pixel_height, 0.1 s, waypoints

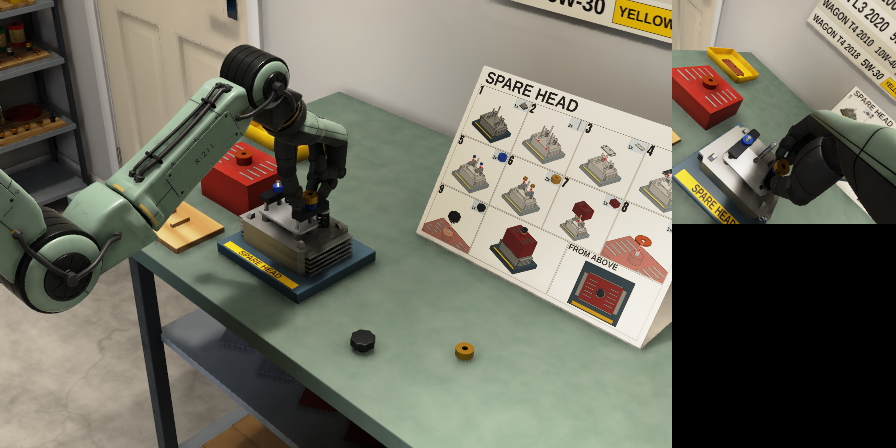R -45 644 1124, 0 100 -1, 60 1 80, 28, tips 19 33 148, 31 80 149, 8 80 149, -13 49 74. Base. Camera 785, 0 53 85, 100 0 0

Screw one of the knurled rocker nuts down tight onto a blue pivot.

R308192140501465501501t501500500i500501500m500500500r500500506 B500500499
